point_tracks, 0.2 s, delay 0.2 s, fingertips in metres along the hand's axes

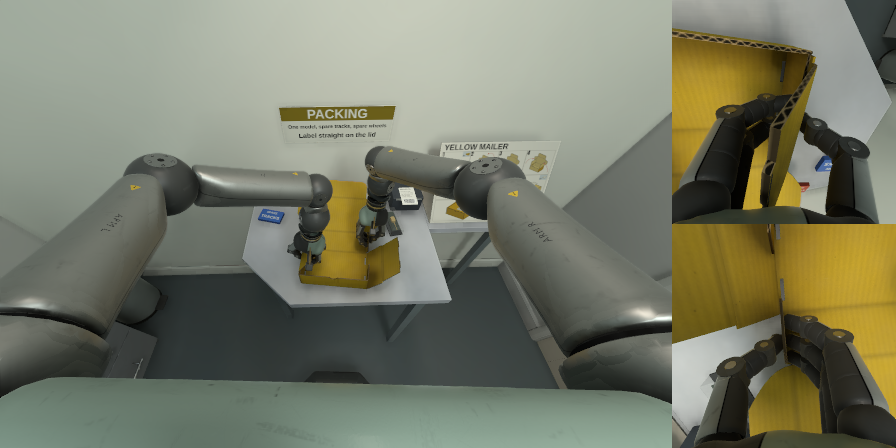R 113 52 841, -6 73 68, -99 -10 2, 0, tips 0 -7 144, 23 7 146, 0 7 146, -23 8 146. L -97 107 792, -19 54 82, -98 -14 -13, 0, tips 0 20 142, 23 3 137, 0 5 141, -23 -29 149. Base. Head 1 53. Camera 1563, 0 -60 -80
0: (373.2, 211.7, 0.759)
1: (370.3, 238.2, 0.841)
2: (364.6, 237.6, 0.841)
3 thumb: (0.000, -0.007, 0.144)
4 index: (0.023, 0.007, 0.146)
5 middle: (0.000, 0.007, 0.146)
6 ring: (-0.023, 0.008, 0.146)
10: (309.0, 237.7, 0.694)
11: (302.2, 255.2, 0.791)
12: (308.3, 256.0, 0.794)
13 thumb: (0.000, 0.020, 0.142)
14 index: (0.023, 0.003, 0.137)
15 middle: (0.000, 0.005, 0.141)
16 ring: (-0.023, -0.029, 0.149)
base: (0.000, 0.000, 0.000)
head: (0.021, 0.920)

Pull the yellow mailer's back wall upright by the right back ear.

0: (373.4, 224.4, 0.720)
1: (370.4, 241.6, 0.824)
2: (364.4, 241.1, 0.824)
3 thumb: (0.000, 0.016, 0.130)
4 index: (0.023, -0.006, 0.141)
5 middle: (0.000, -0.005, 0.141)
6 ring: (-0.023, -0.005, 0.140)
10: (309.0, 239.0, 0.698)
11: (302.4, 256.4, 0.795)
12: (308.4, 257.2, 0.797)
13 thumb: (0.000, 0.007, 0.136)
14 index: (0.023, 0.011, 0.132)
15 middle: (0.000, 0.011, 0.140)
16 ring: (-0.023, -0.030, 0.149)
